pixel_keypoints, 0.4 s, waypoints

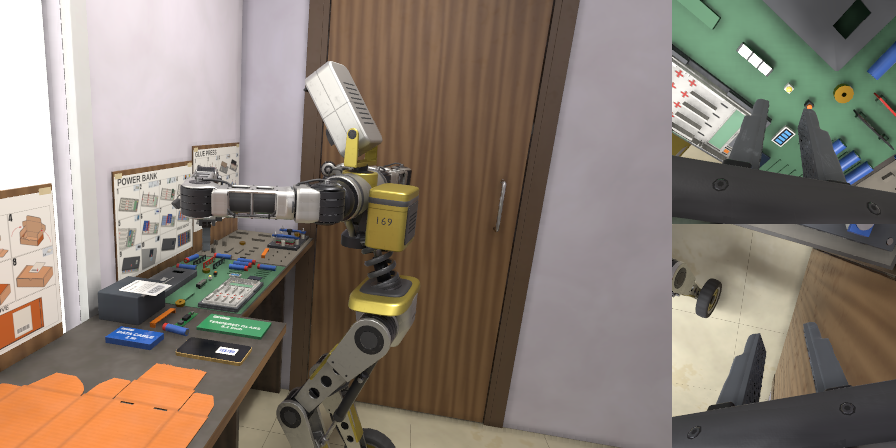R -45 -21 1818, -8 97 23, -29 -24 93, 34. L -398 64 1340, -7 97 22, -32 -24 92, 27. Base. Camera 515, 7 -97 -23

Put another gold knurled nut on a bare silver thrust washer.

R490448500 L370473500 B542500506
